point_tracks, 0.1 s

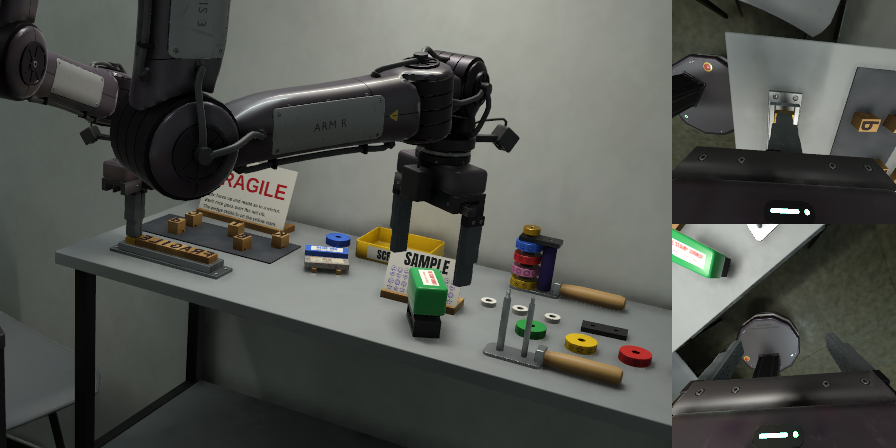R 111 40 1093, -9 95 30, 55 30 -78, 110. L -331 8 1509, -9 95 30, 44 -24 87, 0. Base. Camera 1329, 9 -95 -30
0: (441.2, 158.9, 1.057)
1: (395.9, 239.7, 1.144)
2: (464.6, 275.9, 1.042)
10: (135.1, 156.7, 1.472)
11: (137.1, 226.3, 1.517)
12: (129.4, 229.2, 1.500)
base: (0.000, 0.000, 0.000)

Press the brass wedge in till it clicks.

0: (441.2, 157.9, 1.060)
1: (396.1, 238.8, 1.147)
2: (464.7, 274.5, 1.045)
10: (135.8, 158.5, 1.474)
11: (137.7, 228.0, 1.519)
12: (130.1, 230.9, 1.501)
base: (0.000, 0.000, -0.001)
